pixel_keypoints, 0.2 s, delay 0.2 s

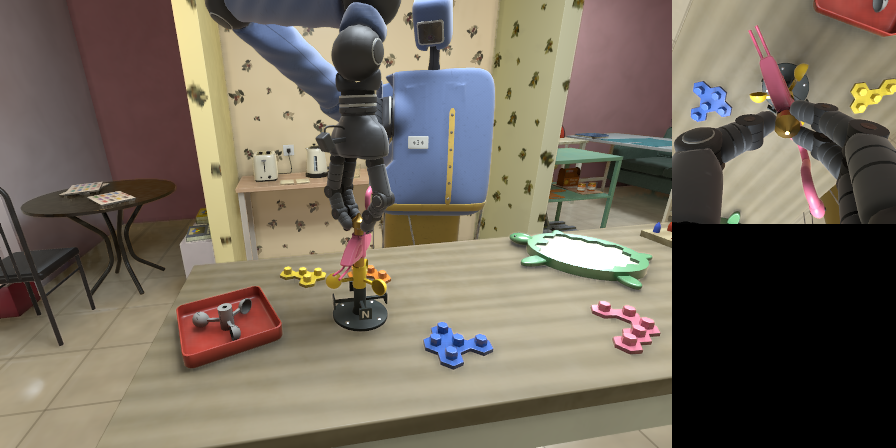R 41 -9 614, 4 94 34, -65 -24 72, 14, tips 0 -19 176, 15 15 177, -15 20 178. Camera 403, -4 -94 -34

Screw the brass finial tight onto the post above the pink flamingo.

R521389499524494505520489495t500527487i500484493m500477491
